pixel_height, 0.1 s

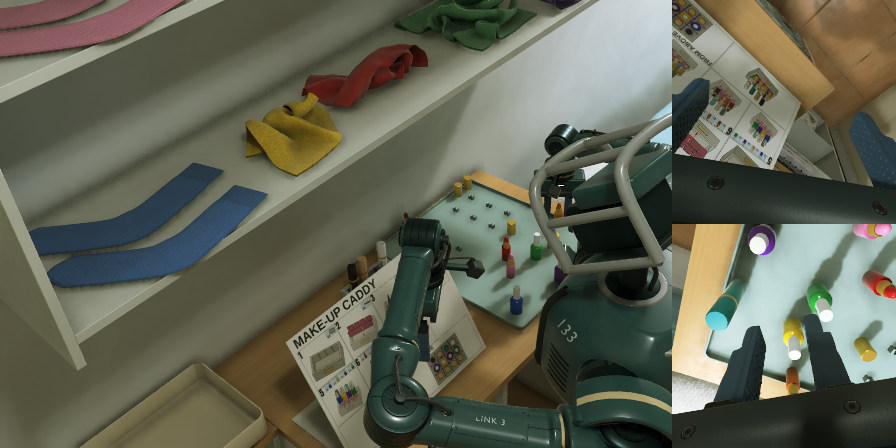R 384 1206 1526, 0 100 1, -99 0 14, 32. L 44 1032 1018, 0 100 0, -21 0 -98, 110. Base. Camera 1362, -7 61 79, 99 12 0

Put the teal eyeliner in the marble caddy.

R556215155500500500500 L428328330500500500500 B505506491
